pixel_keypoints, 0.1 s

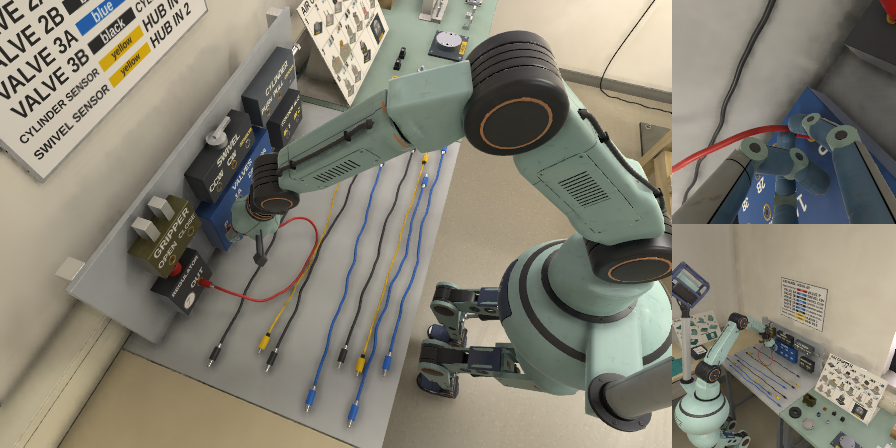R -195 19 810, -40 34 85, -85 -48 -21, 19, tips 0 28 101, 10 8 148, -9 8 147. Base. Camera 787, 1 -51 -86

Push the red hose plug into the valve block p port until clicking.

R421482501414515498404508503t500500499i488492494m508493495 B500500500
